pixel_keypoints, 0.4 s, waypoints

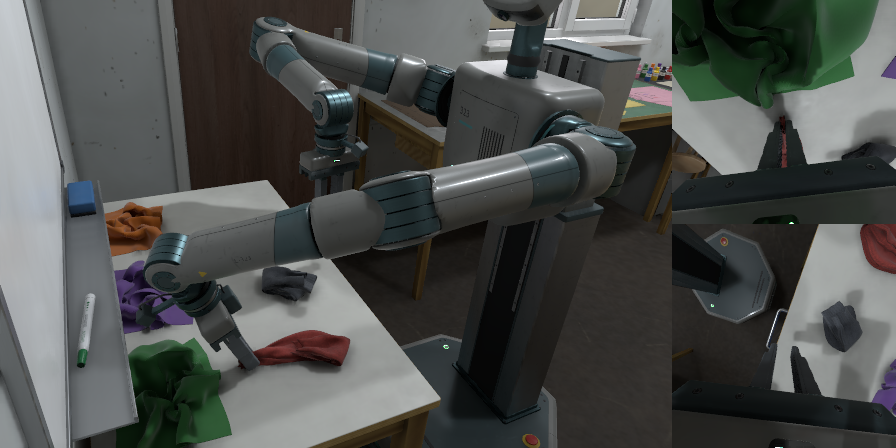R -20 -13 1191, -5 87 49, -81 25 -53, 26. L -155 240 926, 33 71 62, -45 -46 77, 7. Base. Camera 1469, 5 -87 -49

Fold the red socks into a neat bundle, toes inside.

R493418500498487500482494500 L390627500412688494416700499 B500500500
